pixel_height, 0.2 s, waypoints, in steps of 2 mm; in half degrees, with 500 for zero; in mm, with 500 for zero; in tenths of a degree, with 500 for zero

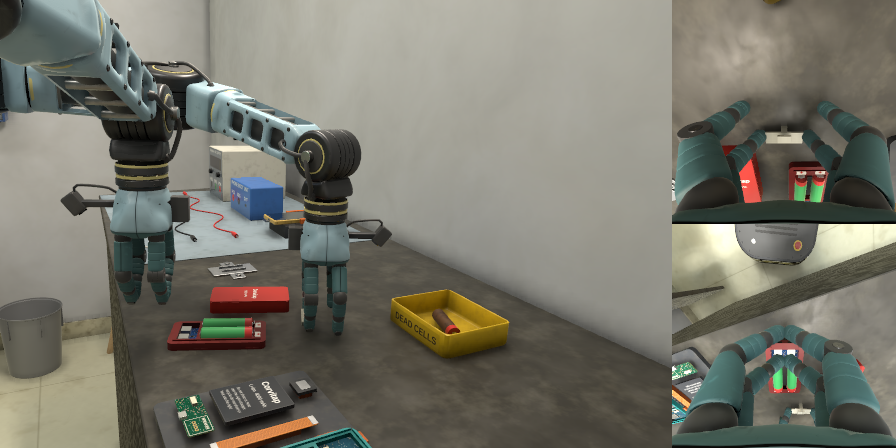R -225 246 597, 0 100 0, -14 0 99, 0, tips 19 -6 130, 19 7 131, -19 6 131, -19 -6 131. L -7 293 664, 0 100 0, 10 0 -100, 68, tips 19 42 131, 19 -43 131, -19 -28 132, -19 29 132. Base. Camera 1178, 1 24 97, 100 -5 0

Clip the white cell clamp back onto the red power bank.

R147290466t500502499i500496498m500496498r500503498 L321310443500500500499m500505499r500493499 B500500500
